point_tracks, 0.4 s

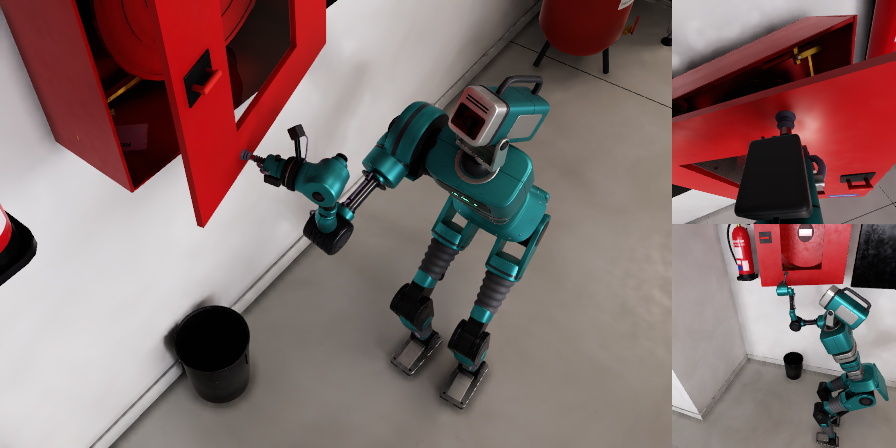R -187 -141 1513, -91 -35 22, -41 66 -63, 0. Camera 2354, 1 -62 -79
0: (295.6, 173.2, 1.487)
1: (244.6, 150.1, 1.519)
2: (239.8, 156.0, 1.507)

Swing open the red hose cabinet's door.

0: (313.7, 174.7, 1.485)
1: (260.0, 154.3, 1.513)
2: (255.9, 160.5, 1.500)
